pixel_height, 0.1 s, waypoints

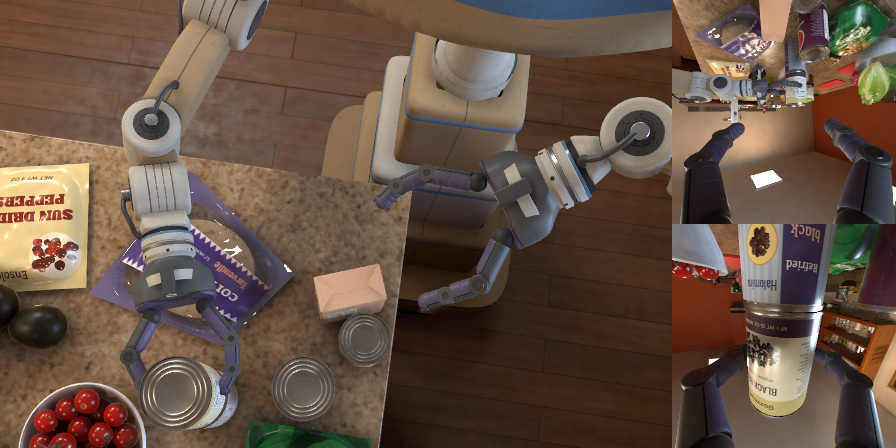R -155 835 31, 20 -1 -98, 98 2 20, 65, tips 0 -45 146, 0 37 146. L 80 716 165, -84 42 -33, 36 0 -93, 94, tips 0 56 146, 0 -55 147. Camera 1000, 1 97 26, 100 -1 0

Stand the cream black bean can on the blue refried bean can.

R189388164501499498487t500499500i500500501 L408247285500499500501t500501500i500500500
